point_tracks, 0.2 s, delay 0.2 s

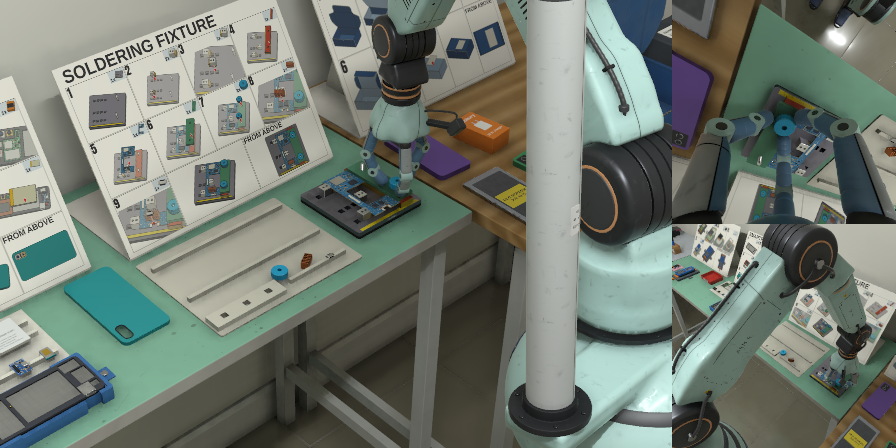R 97 -71 1782, -1 81 59, -76 38 -53, 30, tips 0 -23 147, 20 11 147, -20 11 147. Base. Camera 1841, 1 -81 -59
0: (399.0, 112.9, 1.711)
1: (407.3, 172.8, 1.795)
2: (384.6, 184.0, 1.768)
3: (0.000, -0.023, 0.147)
4: (0.020, 0.011, 0.147)
5: (-0.020, 0.011, 0.147)
base: (0.000, 0.000, 0.000)

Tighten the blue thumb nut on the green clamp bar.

0: (398.8, 112.9, 1.711)
1: (394.4, 170.1, 1.801)
2: (397.7, 186.7, 1.762)
3: (0.000, -0.020, 0.147)
4: (0.017, 0.010, 0.147)
5: (-0.017, 0.010, 0.146)
